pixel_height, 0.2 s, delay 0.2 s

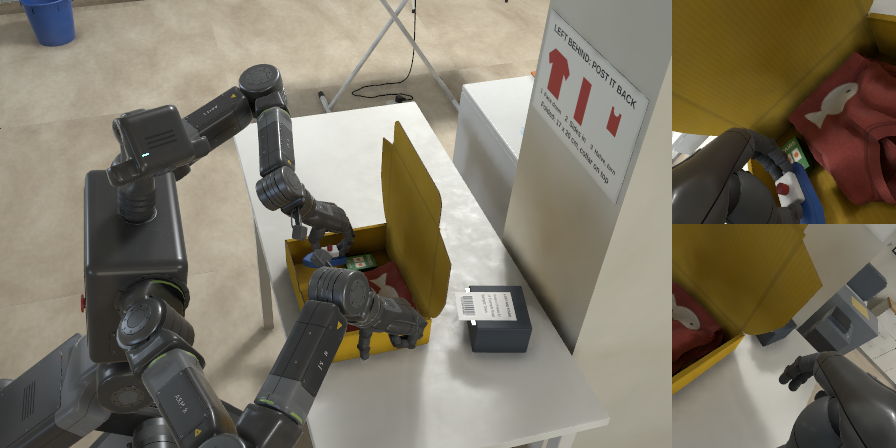R 91 1000 828, -1 100 0, 89 0 45, 73, tips 15 3 125, 24 91 125, 7 91 125, -10 40 66, -21 39 59. L -11 1105 1175, -3 99 10, -97 0 -25, 31, tips 14 -24 124, 23 -71 125, 6 -69 126, -10 -43 56, -22 -42 51. Base. Camera 1187, 0 66 75, 100 0 0

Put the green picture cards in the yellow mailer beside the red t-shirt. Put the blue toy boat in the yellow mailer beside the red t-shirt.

R387343186t500500500i500500500m500500500r500500500l500500500 L330252072499500500485t499487497i500502500m500511497r500500500l500500500 B500500500
